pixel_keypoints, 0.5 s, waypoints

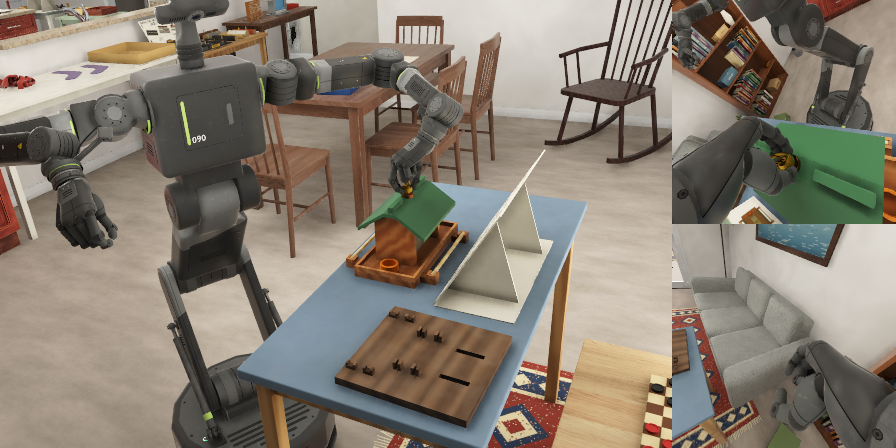R -414 38 1168, 48 79 38, 15 36 -92, 11, tips 18 29 107, 18 65 108, 7 44 74, -10 40 66, -21 39 60. L 186 -98 1660, 7 90 44, 95 -19 24, 19, tips 17 -29 124, 24 -61 125, 6 -64 125, -10 -43 55, -22 -42 51. Base. Camera 860, -8 -89 -44

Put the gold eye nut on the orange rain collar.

R237451500280523502277535498t500500500i500500501m500500500r500500500l500500500 L569380499574444496565444504t496491497i499506498m500507498r500500500l500500500 B500500500
